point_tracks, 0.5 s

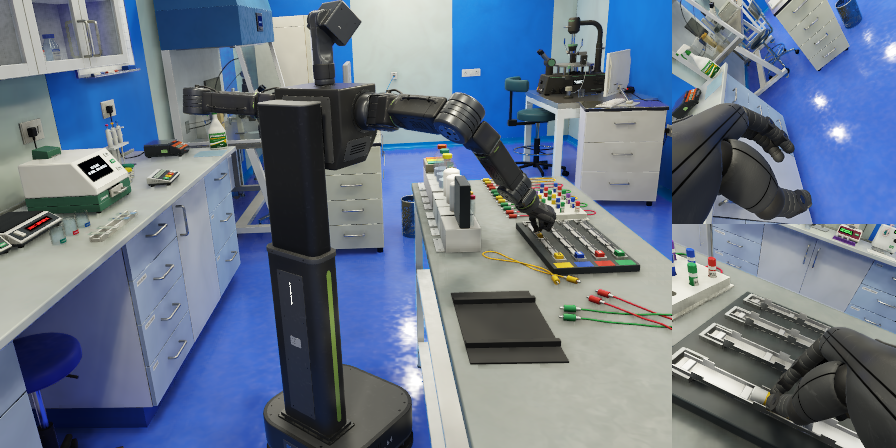R 585 14 1630, 8 72 69, 100 -5 -6, 0, tips 13 34 104, 14 43 105, 6 37 58, -8 33 52, -18 33 47. L -260 -317 2280, 6 95 32, 10 31 -94, 36, tips 13 -15 105, 20 -64 105, 6 -64 105, -8 -34 55, -18 -33 50. Base. Camera 614, -6 -95 -32
0: (545.3, 196.5, 1.547)
1: (534.2, 227.9, 1.630)
2: (541.3, 227.6, 1.629)
3: (0.013, 0.034, 0.104)
4: (0.014, 0.043, 0.105)
5: (0.006, 0.037, 0.058)
6: (-0.008, 0.033, 0.052)
7: (-0.018, 0.033, 0.047)
10: (267.7, 114.5, 2.242)
11: (270.6, 145.7, 2.254)
12: (270.6, 143.2, 2.307)
13: (0.013, -0.015, 0.105)
14: (0.020, -0.064, 0.105)
15: (0.006, -0.064, 0.105)
16: (-0.008, -0.034, 0.055)
17: (-0.018, -0.033, 0.050)
base: (0.000, 0.000, 0.000)

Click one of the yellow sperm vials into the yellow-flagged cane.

0: (544.8, 202.1, 1.550)
1: (533.9, 233.3, 1.633)
2: (541.0, 233.0, 1.632)
3: (0.014, 0.042, 0.101)
4: (0.016, 0.035, 0.102)
5: (0.006, 0.037, 0.055)
6: (-0.008, 0.033, 0.050)
7: (-0.017, 0.034, 0.045)
10: (267.5, 114.5, 2.242)
11: (270.3, 145.7, 2.254)
12: (270.4, 143.2, 2.307)
